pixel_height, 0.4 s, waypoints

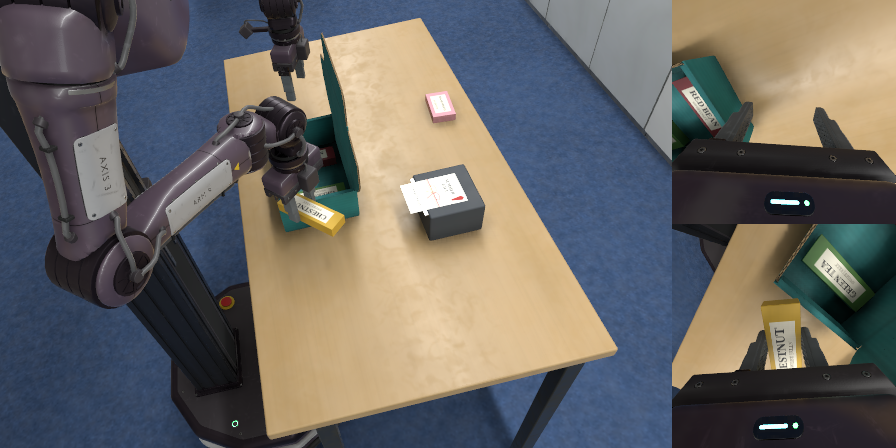R -148 746 648, 1 100 0, 58 0 82, 39. L -179 748 1035, 0 100 -1, 21 1 98, 77. Base. Camera 860, -9 78 62, 99 11 0

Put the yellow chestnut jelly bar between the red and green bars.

R297171112500430501461 L332064111501565500500 B500500500
